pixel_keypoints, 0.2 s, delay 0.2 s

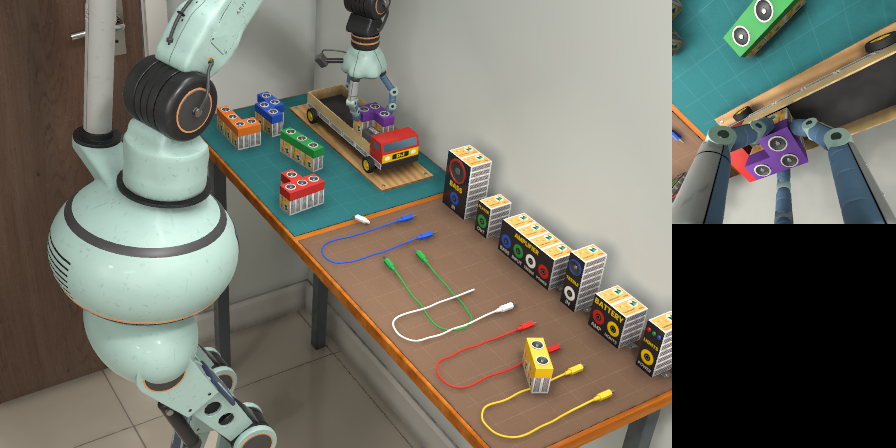R 55 -245 2126, -3 84 55, 46 -47 75, 46, tips 0 -22 147, 14 8 147, -47 27 146. Base. Camera 1104, 4 -83 -56

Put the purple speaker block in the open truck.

R527264505519348508529335503t500510496i489493494m515490499
